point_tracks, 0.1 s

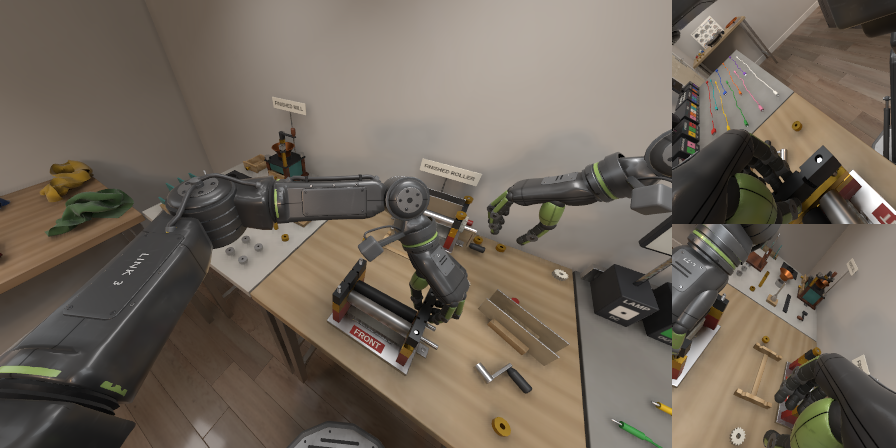R 338 17 451, 0 74 68, -72 -47 52, 30, tips 15 24 125, 21 69 126, 4 69 125, -12 70 122, -28 71 109. L 168 159 432, 0 74 67, -71 -47 53, 13, tips 16 -33 124, 21 -62 126, 3 -59 125, -13 -56 122, -28 -57 109. Base. Camera 550, 0 -74 -67
0: (546.6, 178.0, 0.370)
1: (523.2, 238.0, 0.439)
2: (495.1, 225.5, 0.464)
3: (0.015, 0.024, 0.125)
4: (0.021, 0.069, 0.126)
5: (0.004, 0.069, 0.125)
6: (-0.012, 0.070, 0.122)
7: (-0.028, 0.071, 0.109)
10: (445.7, 269.2, 0.352)
11: (417.5, 302.8, 0.441)
12: (433.6, 314.6, 0.424)
13: (0.016, -0.033, 0.124)
14: (0.021, -0.062, 0.126)
15: (0.003, -0.059, 0.125)
16: (-0.013, -0.056, 0.122)
17: (-0.028, -0.057, 0.109)
base: (0.000, 0.000, 0.000)

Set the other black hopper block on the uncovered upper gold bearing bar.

4: (0.022, 0.069, 0.126)
10: (444.5, 269.3, 0.357)
11: (419.9, 305.6, 0.441)
12: (429.8, 312.9, 0.430)
13: (0.014, -0.050, 0.118)
14: (0.020, -0.052, 0.122)
15: (0.004, -0.055, 0.124)
16: (-0.012, -0.053, 0.120)
